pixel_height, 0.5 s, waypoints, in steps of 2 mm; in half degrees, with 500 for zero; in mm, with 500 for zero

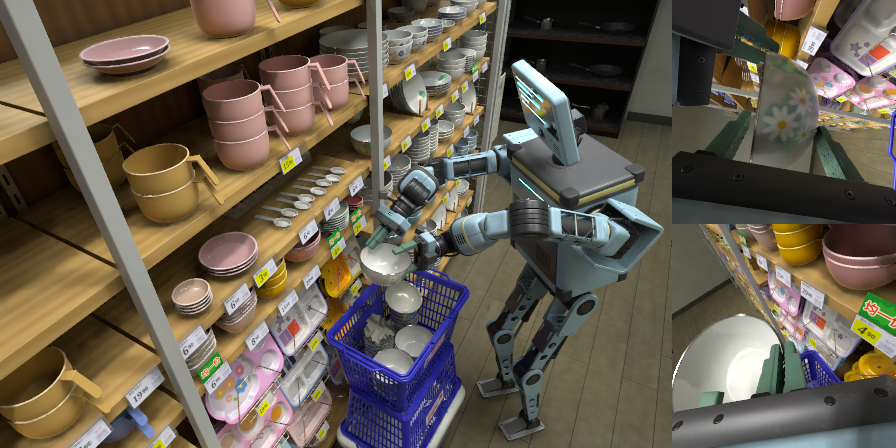R 43 894 1107, -69 55 -47, -52 7 85, 5. L 117 932 1059, -91 2 -42, 2 100 0, 78. Camera 2113, -4 59 81, 100 7 0

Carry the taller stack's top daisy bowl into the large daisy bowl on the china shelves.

R371243610499500500495 L396261591500500500496
